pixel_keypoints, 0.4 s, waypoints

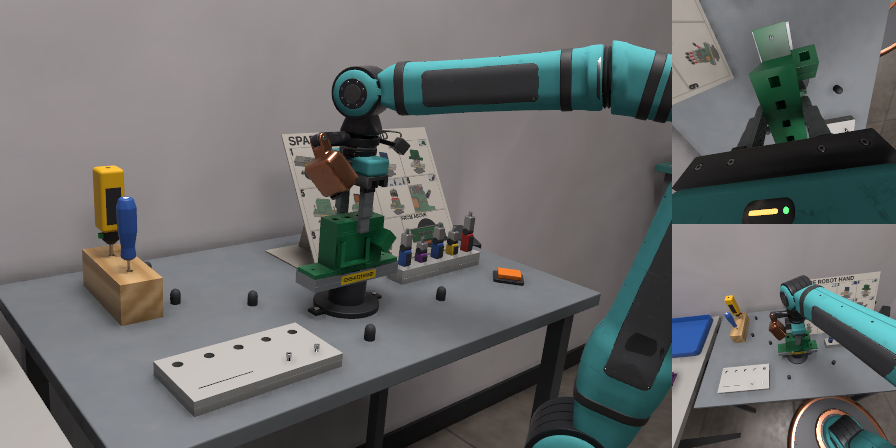R 29 -4 1128, -7 95 29, 63 27 -73, 46. Camera 474, 7 -96 -29

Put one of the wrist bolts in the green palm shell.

R521396500500488505531507495
